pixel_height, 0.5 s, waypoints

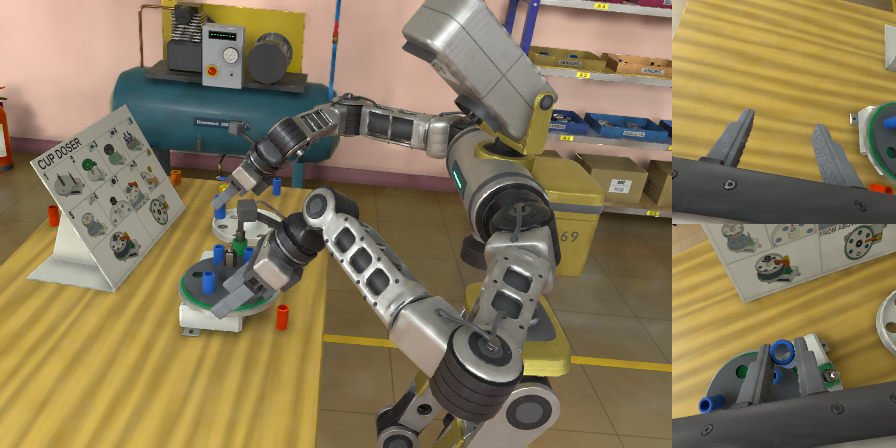R -187 553 1203, -63 76 16, 24 -1 97, 22. L -112 520 795, -67 74 6, 9 0 100, 60. Base. Camera 761, 4 44 90, 100 -9 0

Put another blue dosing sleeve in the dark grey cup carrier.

R231222216499490500495 L226295241 B500500500
